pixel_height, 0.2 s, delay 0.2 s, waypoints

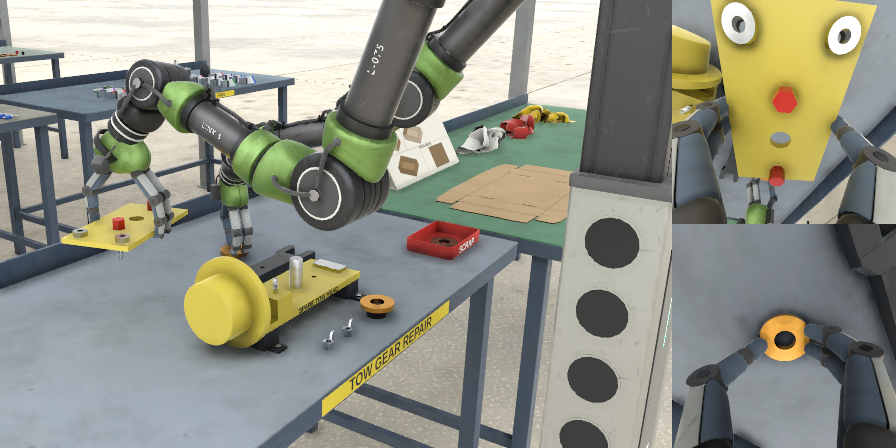R -204 543 1466, 1 100 0, 44 0 -90, 40, tips 0 -27 143, 12 30 146, -12 30 146. L -331 387 1135, 0 100 0, -97 0 26, 104, tips 0 59 145, 12 -62 147, -12 -62 147. Base. Camera 565, 1 32 95, 100 -2 0

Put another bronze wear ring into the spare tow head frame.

R233215082500500501485t500540477i500464485m500463485 L126219182500500500486t500442489i500548496m500547496 B500500500
